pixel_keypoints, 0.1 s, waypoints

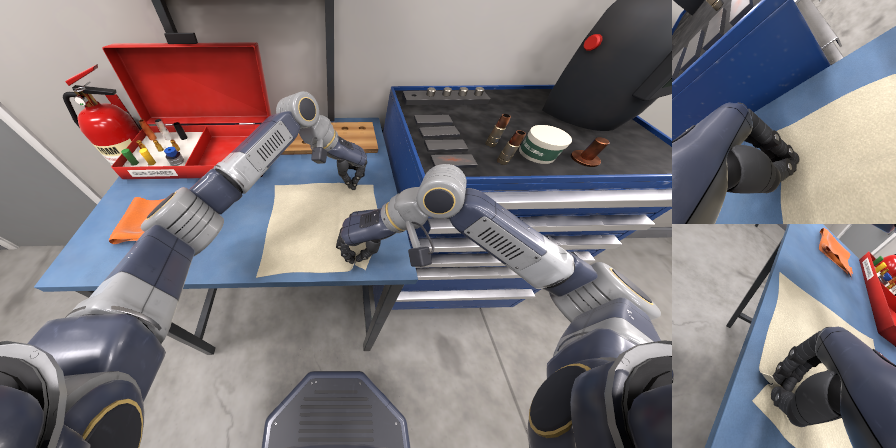R 45 73 546, -2 61 79, -99 -13 8, 0, tips 16 42 122, 22 56 125, 5 56 125, -11 43 56, -22 42 51. L 40 -108 672, 2 61 79, -98 15 -9, 0, tips 17 -47 123, 23 -52 126, 6 -45 123, -10 -41 58, -22 -40 52. Base. Head 0 52. Camera 1340, 0 -61 -79

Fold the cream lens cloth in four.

R525499504525550503514547504t503522490i498487495m500488494r500500500l501500501 L518381502505441499526436505t498529502i502478500m500468502r500501508l500501504 B500499500 E499500
